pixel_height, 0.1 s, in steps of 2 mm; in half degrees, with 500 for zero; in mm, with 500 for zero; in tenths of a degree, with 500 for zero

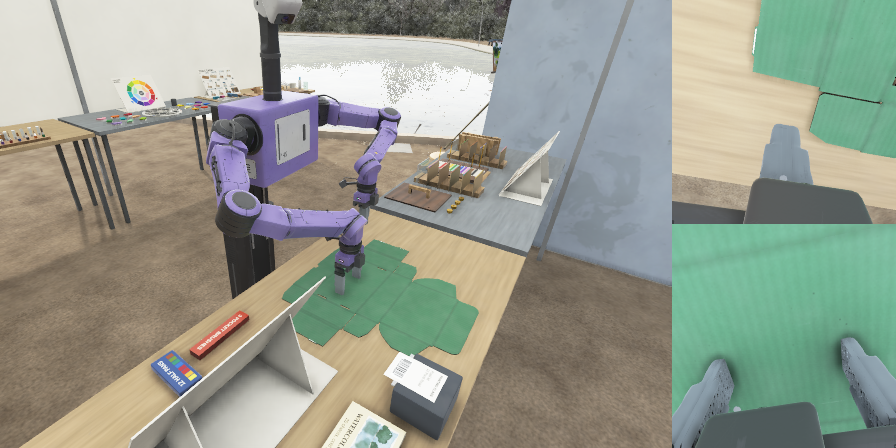R 58 719 926, 0 100 0, -55 0 -84, 90. L 120 641 1193, 0 100 0, -55 0 -84, 0. Base. Camera 1514, 1 48 88, 100 -3 0

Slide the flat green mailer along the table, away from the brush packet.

R347281401500500500460 L363220436500500500500 B500500500
